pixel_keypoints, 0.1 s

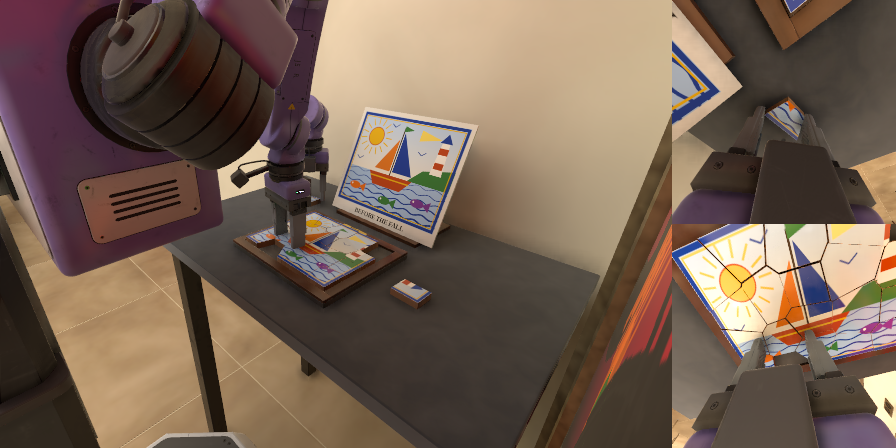R -94 22 734, -1 90 44, 60 36 -72, 58. L -68 -77 967, -2 90 44, -100 -1 -2, 53. Base. Camera 1179, 2 -90 -44

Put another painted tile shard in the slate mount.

R451424494 L472382492461450491485450493 B500500500
